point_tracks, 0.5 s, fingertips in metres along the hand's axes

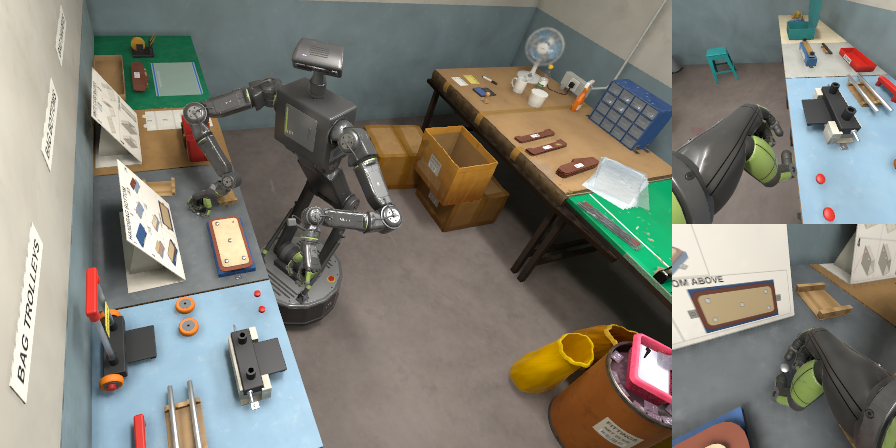R -583 -37 1827, -31 90 30, -91 -37 20, 14, tips 17 27 106, 17 67 108, 6 44 74, -10 40 66, -21 39 60. L -144 187 1442, -60 75 29, -56 -65 52, 13, tips 18 -27 106, 17 -67 107, 6 -43 74, -10 -40 66, -21 -39 60. Base. Camera 1332, 15 -70 -70
0: (202.7, 187.9, 1.791)
1: (199.9, 215.8, 1.824)
2: (193.2, 212.8, 1.830)
3 thumb: (0.017, 0.027, 0.106)
4 index: (0.017, 0.067, 0.108)
5 middle: (0.006, 0.044, 0.074)
6 ring: (-0.010, 0.040, 0.066)
7 little: (-0.021, 0.039, 0.060)
10: (312.6, 253.0, 1.408)
11: (289.1, 275.7, 1.451)
12: (294.2, 282.9, 1.434)
13 thumb: (0.018, -0.027, 0.106)
14 index: (0.017, -0.067, 0.107)
15 middle: (0.006, -0.043, 0.074)
16 ring: (-0.010, -0.040, 0.066)
17 little: (-0.021, -0.039, 0.060)
base: (0.000, 0.000, 0.000)

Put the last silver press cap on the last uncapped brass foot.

0: (202.7, 187.8, 1.791)
1: (199.2, 215.4, 1.825)
2: (193.9, 213.1, 1.830)
3 thumb: (0.017, 0.032, 0.106)
4 index: (0.018, 0.060, 0.108)
5 middle: (0.006, 0.044, 0.075)
7 little: (-0.021, 0.039, 0.059)
10: (312.6, 253.0, 1.408)
11: (289.1, 275.7, 1.451)
12: (294.3, 282.9, 1.434)
15 middle: (0.006, -0.043, 0.075)
